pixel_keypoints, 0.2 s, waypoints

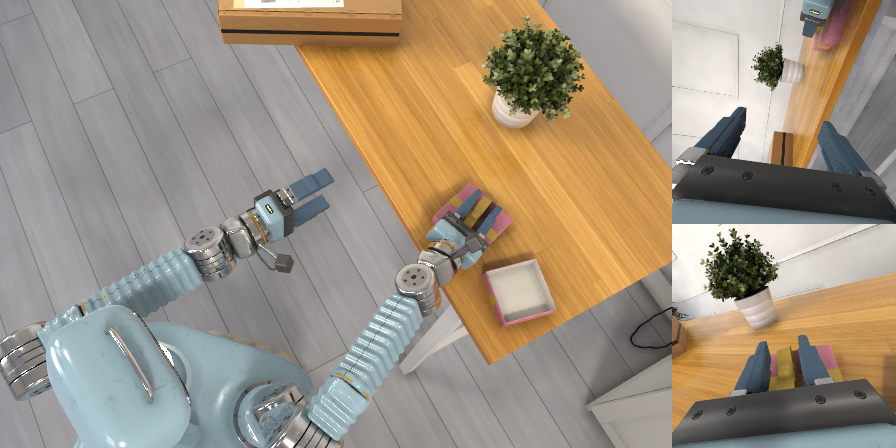R 277 -35 1152, 61 -67 43, 76 65 -7, 37. L -25 -58 1092, 83 -48 28, -8 39 92, 94. Camera 2031, 4 -37 -93

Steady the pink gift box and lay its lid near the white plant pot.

R611537477633455477658486477 L427499500
